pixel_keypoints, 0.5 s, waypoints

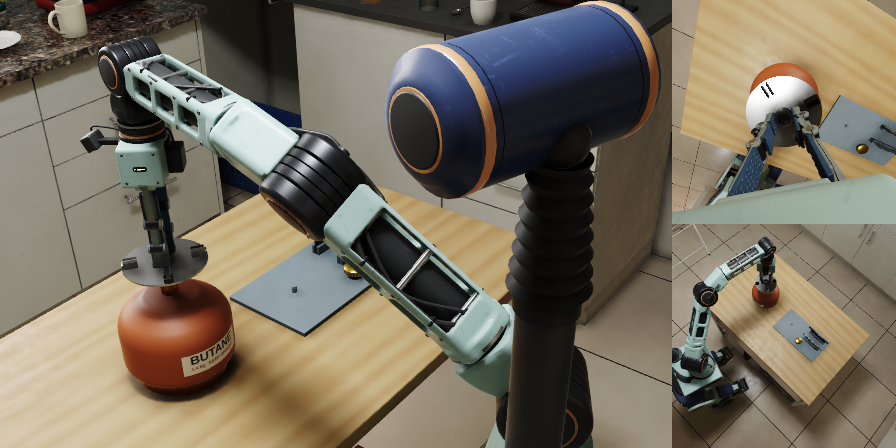R -255 34 1275, 5 86 50, 0 -51 86, 29. Base. Camera 894, -4 -86 -51

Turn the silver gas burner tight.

R315425499318544504336522497 B500500500
